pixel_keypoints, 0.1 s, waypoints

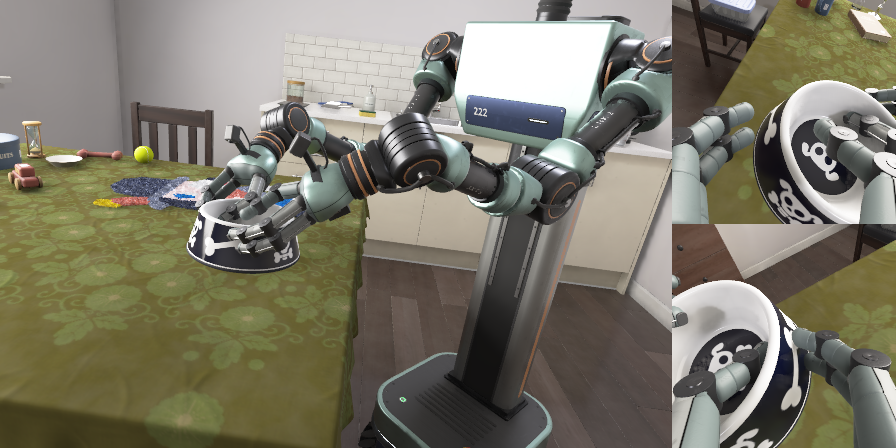R -186 -12 675, -39 74 -54, -86 -9 50, 18, tips 0 -16 145, 12 14 146, -12 24 146. L -118 2 572, -90 39 18, -6 -53 85, 49, tips 0 34 145, 12 -32 146, -12 -33 146. Camera 417, 10 -93 -34

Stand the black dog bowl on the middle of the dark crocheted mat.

R417406536386480545376478534t500521489i500484493m500484495 L530394396441436409437479390t500502500i500498500m500498500
